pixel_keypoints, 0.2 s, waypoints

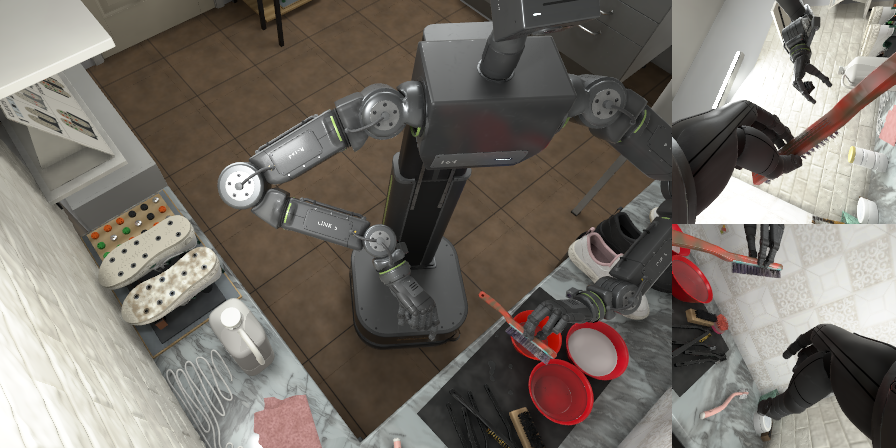R 169 216 984, 0 91 42, 76 27 -60, 41, tips 13 2 105, 13 74 105, 5 37 62, -8 34 56, -18 33 50. L 405 230 971, -62 78 7, 71 53 46, 14, tips 15 -25 105, 20 -51 105, 5 -52 105, -9 -36 47, -18 -35 43. Base. Camera 1271, 0 -49 -87

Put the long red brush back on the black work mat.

R588588489575646502595666502t500503500i500496500m501500500r499500500l500500500 L721595530693669502689662509t501475490i498514494m499509496r500501500l500500500 B500500500
